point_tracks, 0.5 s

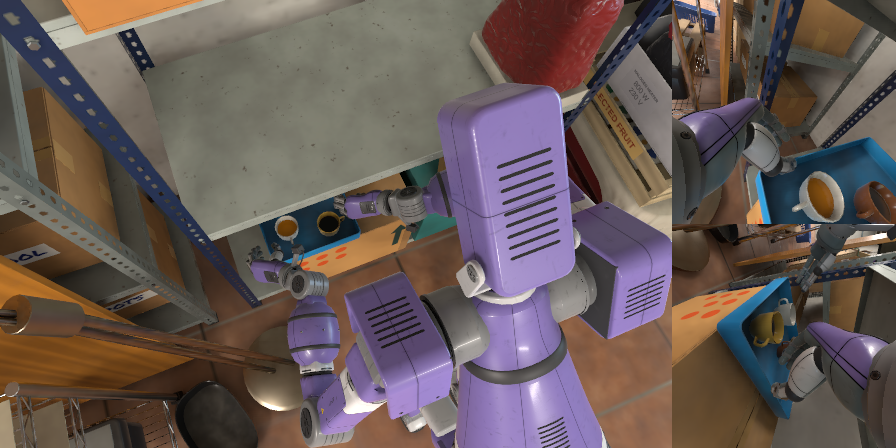R 43 -69 1298, -25 -36 90, -93 35 -12, 32, tips 15 23 124, 21 70 125, 4 70 125, -13 71 122. L -185 67 1244, -10 -46 88, 96 -27 -3, 28, tips 15 -25 125, 21 -68 125, 4 -68 125, -12 -69 122. Camera 1702, -1 -36 -93
0: (363.4, 212.8, 1.190)
1: (358.9, 195.0, 1.301)
2: (341.7, 201.3, 1.295)
3: (0.015, 0.023, 0.124)
4: (0.021, 0.070, 0.125)
5: (0.004, 0.070, 0.125)
6: (-0.013, 0.071, 0.122)
10: (263.9, 273.2, 1.138)
11: (274.0, 245.6, 1.243)
12: (256.7, 250.4, 1.245)
13: (0.015, -0.025, 0.125)
14: (0.021, -0.068, 0.125)
15: (0.004, -0.068, 0.125)
16: (-0.012, -0.069, 0.122)

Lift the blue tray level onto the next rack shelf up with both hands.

0: (359.3, 209.2, 1.214)
1: (355.3, 192.0, 1.325)
2: (338.3, 198.2, 1.319)
4: (0.021, 0.071, 0.125)
10: (259.3, 260.4, 1.164)
11: (269.6, 234.7, 1.269)
12: (252.8, 239.5, 1.270)
14: (0.021, -0.068, 0.126)
